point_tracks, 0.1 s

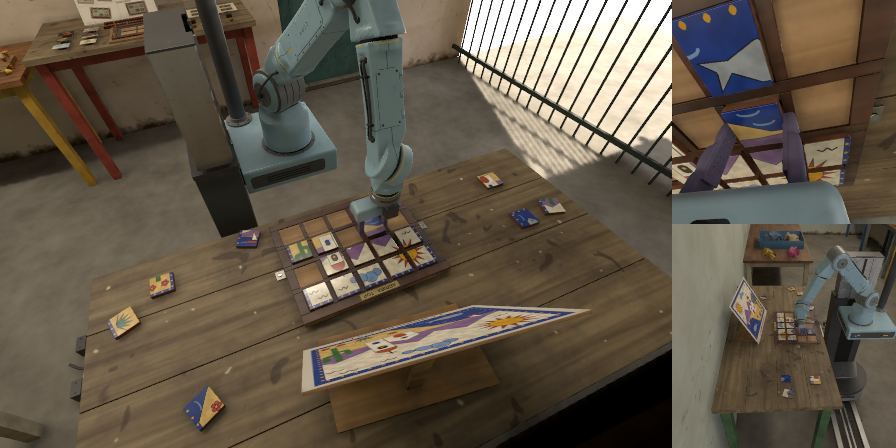R 114 -6 834, 4 63 78, 93 -32 20, 51. Base. Camera 656, -4 -66 -75
0: (384.5, 186.0, 0.741)
1: (368.0, 225.1, 0.827)
2: (393.8, 216.0, 0.841)
base: (0.000, 0.000, 0.000)

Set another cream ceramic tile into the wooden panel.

0: (386.0, 184.8, 0.745)
1: (369.4, 224.4, 0.828)
2: (393.4, 216.5, 0.844)
